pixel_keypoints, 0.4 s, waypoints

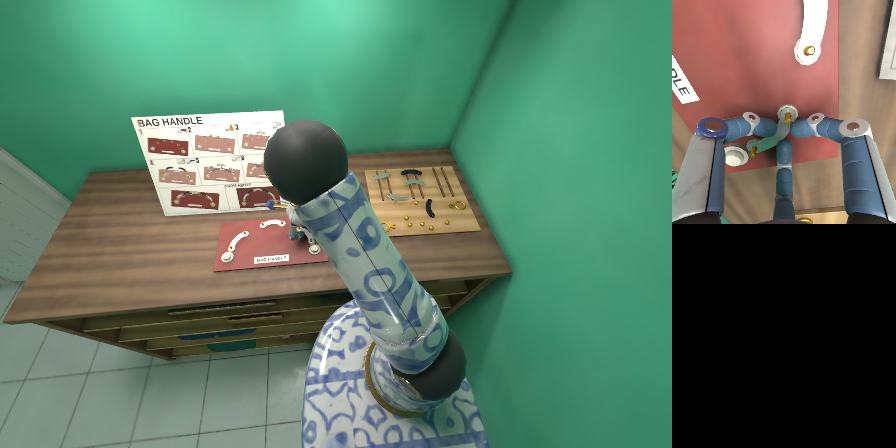R -93 22 831, 0 57 82, 60 -66 46, 17, tips 0 -17 132, 14 8 132, -14 8 132. Base. Head -6 56. Camera 710, 0 -57 -82

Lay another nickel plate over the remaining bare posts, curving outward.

R465474499464516498474502502t500496500i504502500m496501500 B500500500
